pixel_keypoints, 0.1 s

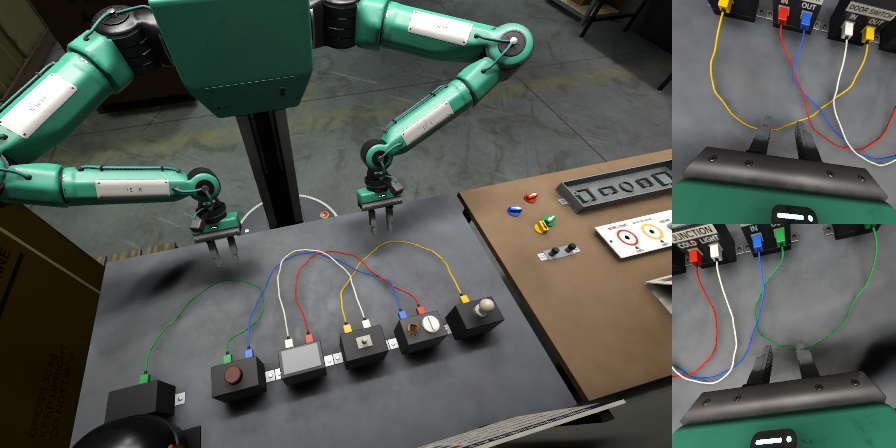R -286 94 824, 12 90 42, -97 20 -13, 34. L 128 13 877, 13 90 43, -97 20 -13, 34. Base. Camera 831, -1 -58 -82

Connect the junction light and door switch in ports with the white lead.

done
